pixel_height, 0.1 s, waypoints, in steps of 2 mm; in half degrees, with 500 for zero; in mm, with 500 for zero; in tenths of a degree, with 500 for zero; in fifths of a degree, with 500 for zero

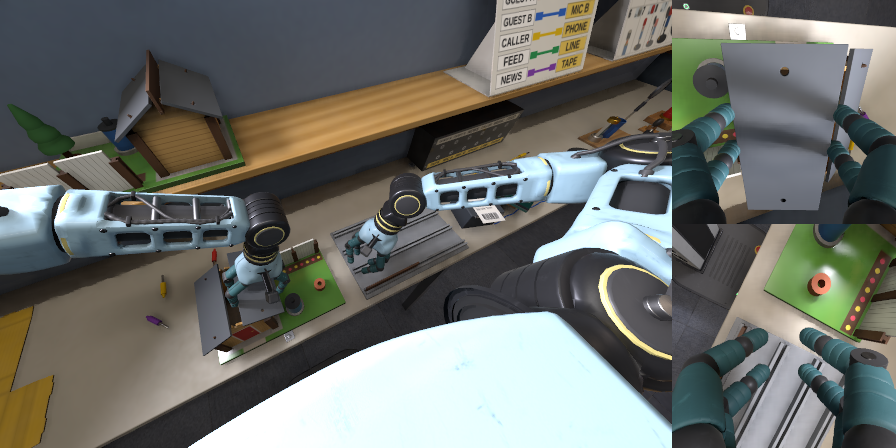R 66 524 259, -31 94 -15, -79 -17 59, 25, tips 19 -21 131, 19 21 131, -19 21 131, -19 -21 131. L -178 490 174, -30 94 -15, -85 -34 -41, 79, tips 18 48 131, 19 -48 132, -19 -48 131, -19 48 131. Base. Head -26 54. Camera 1412, 0 81 58, 100 0 0

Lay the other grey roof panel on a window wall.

R376265430501525481501t500499500i500500500m500501500r500499500 L254290453492500518485t500487500i500521500m500521499r500478499 B500500500 E503498
